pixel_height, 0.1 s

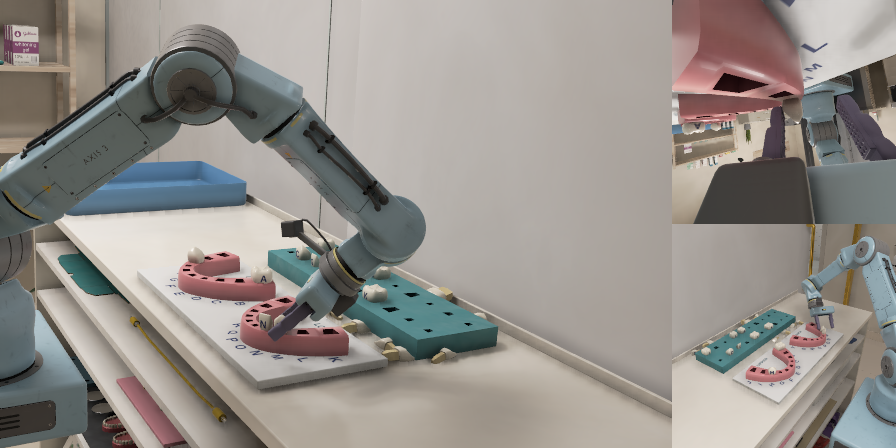R -43 408 1130, -69 71 14, -18 2 -98, 53. Base. Camera 471, 1 23 97, 100 -6 0

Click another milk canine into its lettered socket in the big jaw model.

R295308075500500500500 B500500500
